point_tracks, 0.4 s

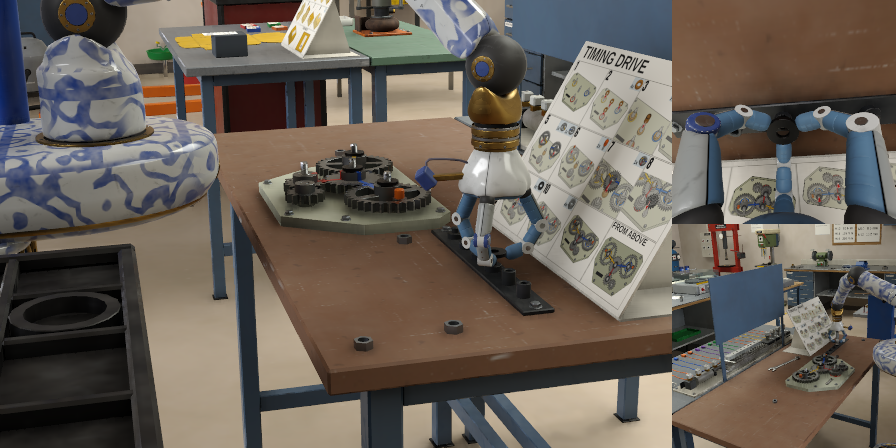R 204 47 1364, 3 96 28, 38 -27 89, 29, tips 0 -24 132, 19 11 132, -19 11 131. Base. Camera 452, -3 -96 -28
0: (494.0, 168.6, 1.331)
1: (488.3, 264.9, 1.343)
2: (497.7, 253.5, 1.386)
3: (0.000, -0.024, 0.132)
4: (0.019, 0.011, 0.132)
5: (-0.019, 0.011, 0.131)
base: (0.000, 0.000, 0.000)

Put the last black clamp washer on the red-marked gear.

0: (459.4, 129.9, 1.373)
1: (455.1, 222.1, 1.391)
2: (463.1, 215.4, 1.421)
3: (0.000, -0.021, 0.130)
4: (0.014, 0.008, 0.129)
5: (-0.014, 0.009, 0.129)
